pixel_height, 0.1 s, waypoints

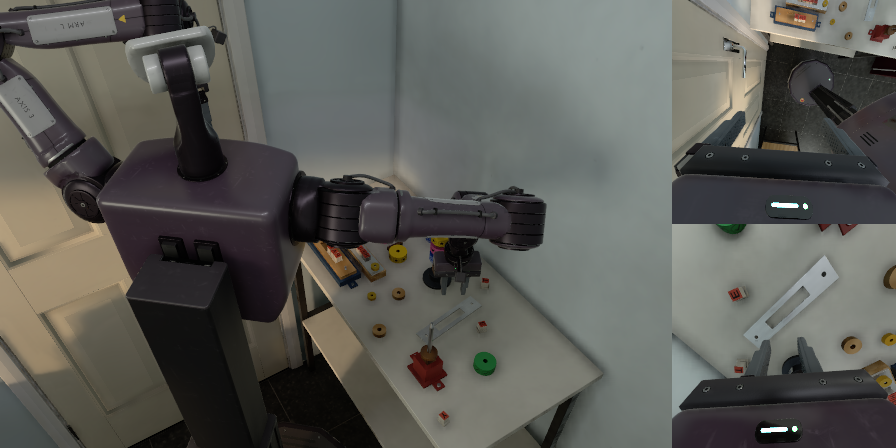R 243 1149 952, 0 100 0, -100 0 2, 38. L -326 642 1021, 0 100 0, 56 0 -83, 110. Base. Camera 1227, -4 69 73, 100 5 0

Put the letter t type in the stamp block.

R476276069500509500500 L194114585500500500500 B501500500
